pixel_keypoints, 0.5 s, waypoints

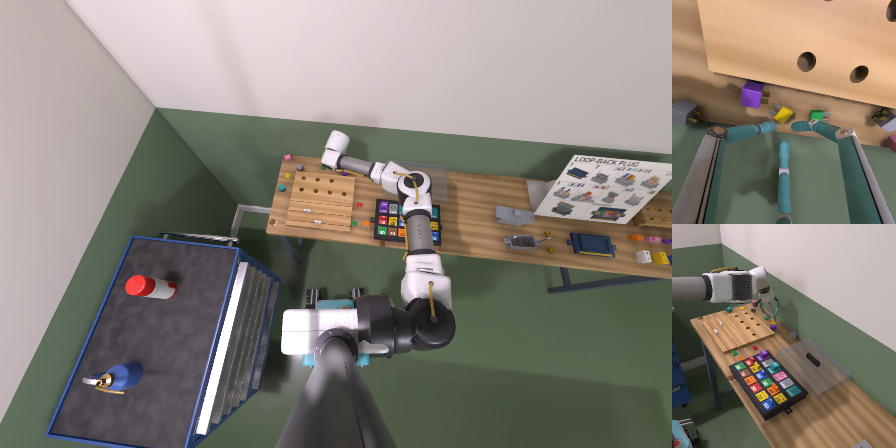R -4 -314 1249, -4 -1 100, -91 -42 -4, 27, tips 0 -21 200, 17 10 200, -17 10 199. Base. Camera 1094, 0 -36 -93

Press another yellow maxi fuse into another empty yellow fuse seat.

R506390491502399493491403476t500493500i508504500m493505500 B500500500
